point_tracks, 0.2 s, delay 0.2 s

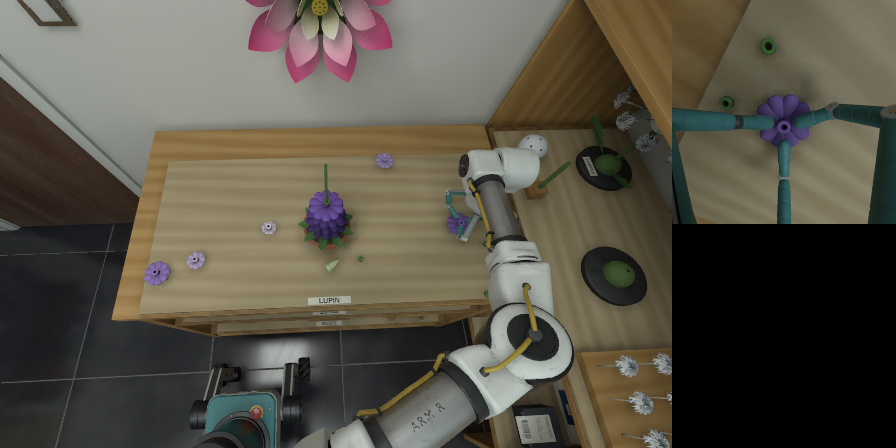R 353 4 902, -2 40 91, -99 12 -8, 26, tips 0 -20 167, 17 9 168, -17 10 168. Base. Camera 1587, 2 -40 -91
0: (475.4, 205.2, 0.792)
1: (465.1, 223.3, 0.904)
2: (449.7, 225.2, 0.900)
3: (0.000, -0.020, 0.167)
4: (0.017, 0.009, 0.168)
5: (-0.017, 0.010, 0.168)
base: (0.000, 0.000, 0.000)

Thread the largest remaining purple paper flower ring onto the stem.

0: (473.5, 207.2, 0.802)
1: (463.6, 224.7, 0.914)
2: (448.2, 226.7, 0.910)
4: (0.017, 0.010, 0.168)
